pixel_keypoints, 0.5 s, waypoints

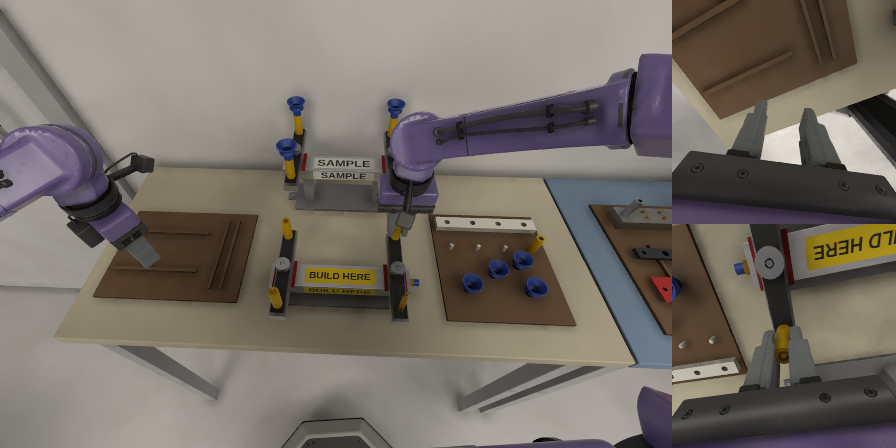R 121 7 618, 0 61 79, -100 -3 2, 16. L -338 47 546, 0 61 80, 80 47 -36, 38. Base. Camera 1464, 0 -61 -79

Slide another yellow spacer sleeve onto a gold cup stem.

R570447520564510517554509516 L266472501 B500500499
